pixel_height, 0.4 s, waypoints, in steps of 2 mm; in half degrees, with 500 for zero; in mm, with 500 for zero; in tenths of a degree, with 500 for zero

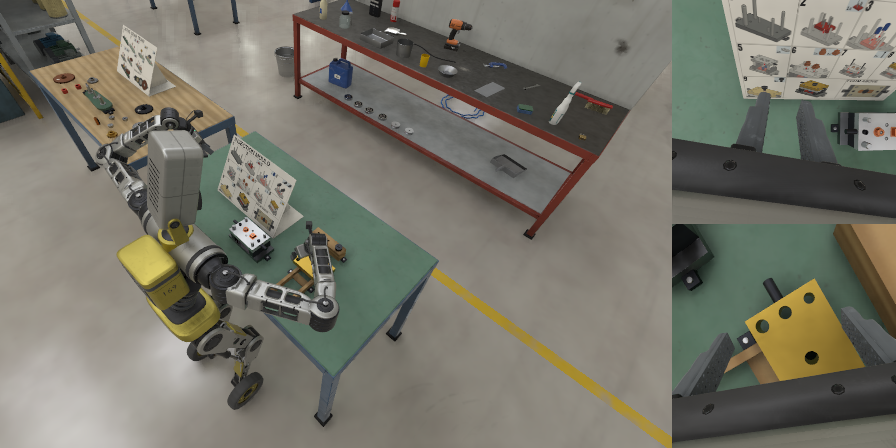R -43 1161 804, -22 89 39, 88 1 47, 106. L -466 938 1152, 40 87 30, 59 0 -81, 28. Base. Camera 2108, 5 77 64, 100 -7 0

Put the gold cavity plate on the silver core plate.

R313258469506463504504 L207148585 B500500500
